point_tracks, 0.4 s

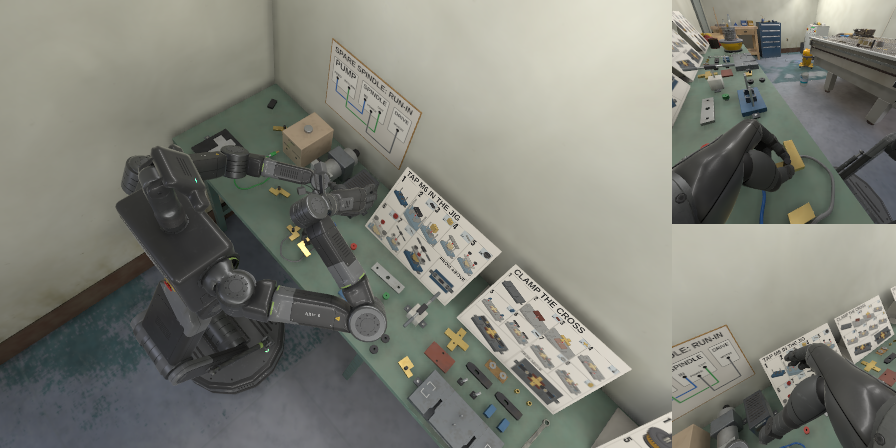R 44 -106 1184, 2 -37 93, 99 10 1, 96, tips 15 -12 123, 21 106 124, 4 106 125, -13 107 122, -28 104 102. L -109 56 1507, -56 67 49, -59 -74 33, 0, tips 15 -38 124, 16 -59 126, 6 -45 63, -10 -42 56, -22 -42 51. Base. Camera 2282, 10 -48 -87
0: (351.2, 198.8, 1.072)
1: (330.3, 183.4, 1.183)
2: (371.2, 187.7, 1.185)
3: (0.015, -0.012, 0.123)
4: (0.021, 0.106, 0.124)
5: (0.004, 0.106, 0.125)
6: (-0.013, 0.107, 0.122)
7: (-0.028, 0.104, 0.102)
10: (323.0, 216.2, 1.448)
11: (303.2, 236.6, 1.511)
12: (306.3, 240.8, 1.504)
13: (0.015, -0.038, 0.124)
14: (0.016, -0.059, 0.126)
15: (0.006, -0.045, 0.063)
16: (-0.010, -0.042, 0.056)
17: (-0.022, -0.042, 0.051)
base: (0.000, 0.000, 0.000)

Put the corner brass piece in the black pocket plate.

0: (351.2, 198.9, 1.072)
1: (330.3, 183.4, 1.183)
2: (371.2, 187.8, 1.185)
10: (316.5, 206.6, 1.450)
11: (298.2, 229.7, 1.507)
12: (302.0, 233.5, 1.502)
13: (0.017, -0.053, 0.119)
14: (0.018, -0.043, 0.120)
15: (0.006, -0.044, 0.063)
16: (-0.011, -0.043, 0.055)
